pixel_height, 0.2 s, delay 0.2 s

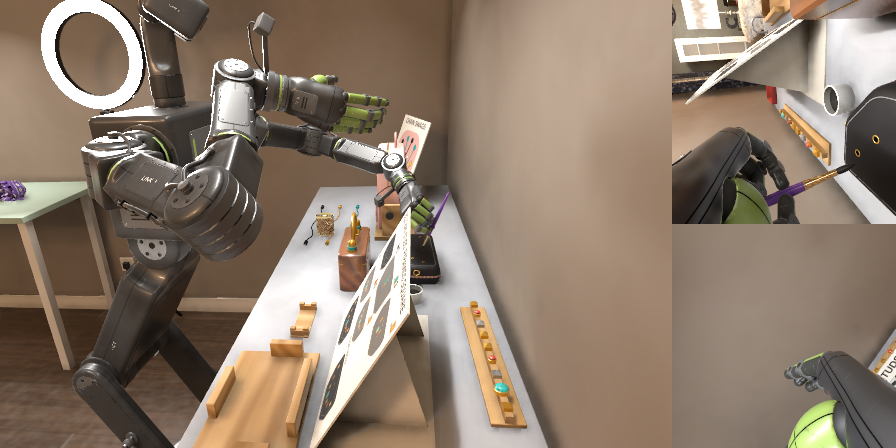R 34 68 855, 63 2 78, 71 38 -59, 96, tips 15 -12 123, 21 106 124, 4 106 125, -13 107 122, -28 104 102. L 229 435 1084, 70 61 -37, 45 2 89, 0, tips 18 -35 107, 20 -54 108, 7 -45 63, -10 -43 56, -22 -42 51. Base. Camera 577, -2 35 94, 100 5 0

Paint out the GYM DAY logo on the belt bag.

R356091509500500500500 L427239141501537504500t501493497i501509494m500500500r499500500l500500500 B500500500
